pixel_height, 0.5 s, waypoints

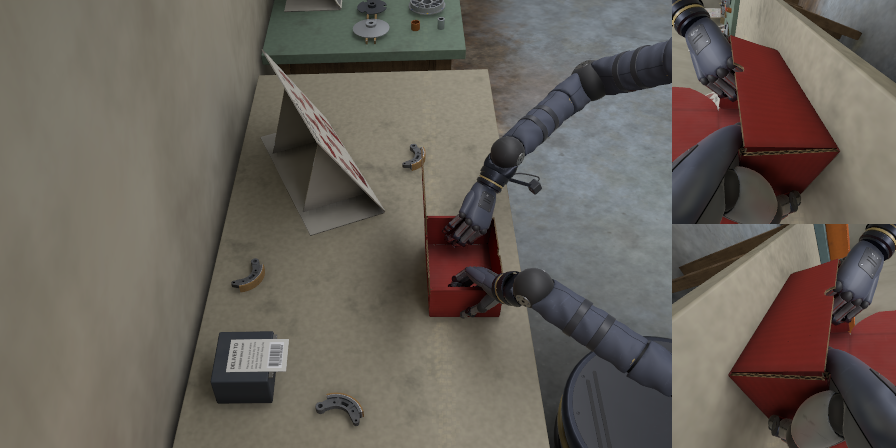R 193 1228 1221, -58 81 8, -12 1 -99, 6, tips 14 34 124, 21 54 125, 5 56 125, -12 59 121, -27 56 109. L 184 1227 1018, -58 81 -2, 3 -1 -100, 6, tips 16 -33 124, 21 -53 124, 4 -55 125, -13 -58 121, -28 -58 109. Base. Camera 1251, -5 69 72, 100 7 0

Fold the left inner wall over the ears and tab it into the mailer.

R458238021498504500494t501513496i500498499m500499499r500499500l500499500 L461306024501505500494t499489497i500503499m500501499r500500500l501501500
